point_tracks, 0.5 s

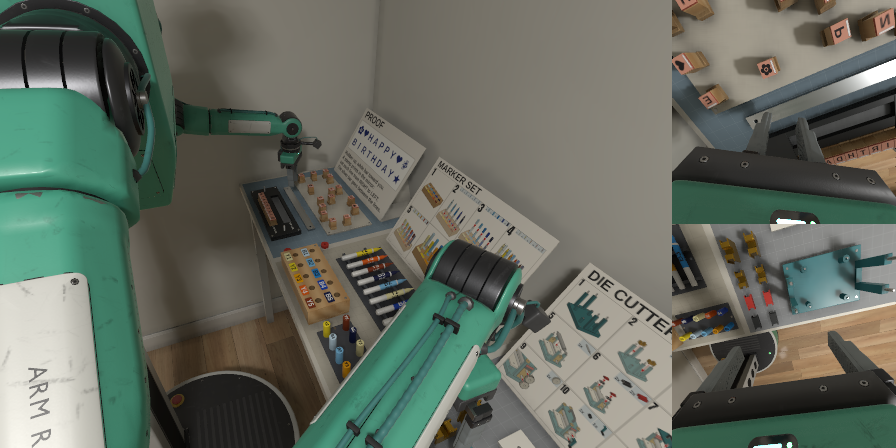R 132 226 494, -1 81 59, 34 56 -76, 110. L -155 -157 1353, -1 81 59, -18 58 -80, 32. Base. Camera 740, 1 -81 -59
0: (453.3, 338.0, 0.423)
1: (410.9, 354.3, 0.543)
2: (465.1, 444.6, 0.445)
10: (290.1, 148.6, 1.282)
11: (290.0, 182.9, 1.332)
12: (293.9, 176.0, 1.374)
base: (0.000, 0.000, 0.000)

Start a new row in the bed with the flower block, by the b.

0: (453.2, 338.5, 0.423)
1: (410.9, 354.6, 0.543)
2: (465.0, 445.1, 0.445)
10: (307.7, 148.3, 1.302)
11: (310.5, 182.1, 1.353)
12: (306.6, 175.3, 1.392)
